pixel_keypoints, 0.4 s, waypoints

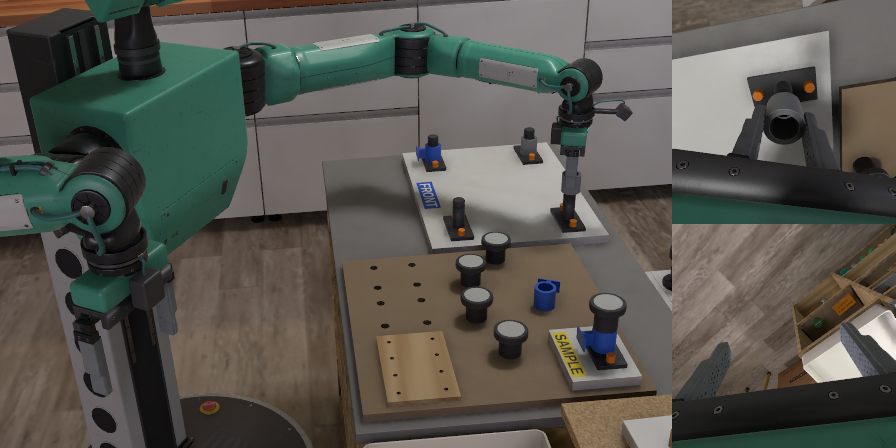R -228 146 1028, 5 87 48, 46 -45 77, 110. L 478 -94 1828, 5 88 48, -28 47 -84, 36. Base. Camera 942, -5 -87 -48

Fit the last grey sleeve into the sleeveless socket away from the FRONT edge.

R283556500263739500335644500 L737352502731441504733426500 B500500500
